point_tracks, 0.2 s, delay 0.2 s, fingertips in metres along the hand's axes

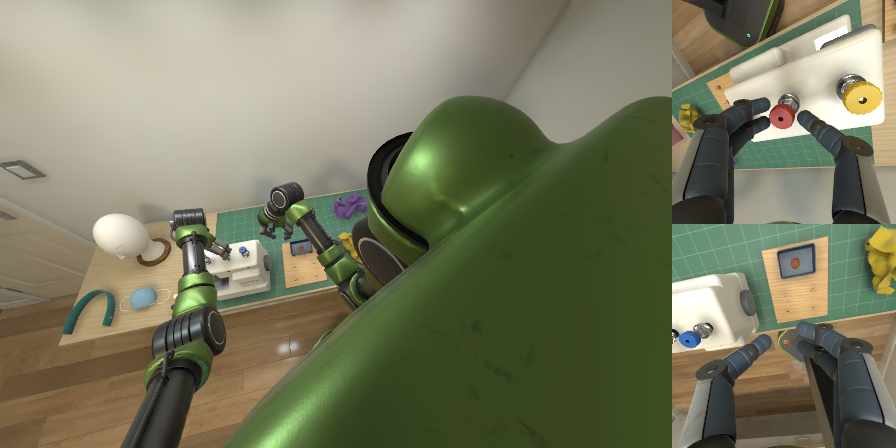R -213 44 843, 0 53 85, 99 -11 7, 27, tips 0 -22 145, 12 22 147, -12 22 146. L -440 110 859, 24 56 80, -94 -8 34, 29, tips 0 24 145, 12 -23 146, -12 -22 147. Base. Camera 1832, 0 -53 -85
0: (270.7, 217.1, 0.741)
1: (272.1, 235.3, 0.841)
2: (284.8, 233.9, 0.844)
3 thumb: (0.000, -0.022, 0.145)
4 index: (0.012, 0.022, 0.147)
5 middle: (-0.012, 0.022, 0.146)
10: (197.5, 235.8, 0.764)
11: (215.4, 251.0, 0.868)
12: (225.2, 252.6, 0.851)
13 thumb: (0.000, 0.024, 0.145)
14 index: (0.012, -0.023, 0.146)
15 middle: (-0.012, -0.022, 0.147)
base: (0.000, 0.000, 0.000)

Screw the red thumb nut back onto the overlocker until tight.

0: (270.9, 217.1, 0.741)
1: (272.2, 235.3, 0.841)
2: (284.9, 233.9, 0.844)
10: (196.9, 243.4, 0.749)
11: (214.6, 257.1, 0.855)
12: (225.5, 247.5, 0.862)
13 thumb: (0.000, 0.026, 0.145)
14 index: (0.012, -0.024, 0.146)
15 middle: (-0.012, -0.025, 0.147)
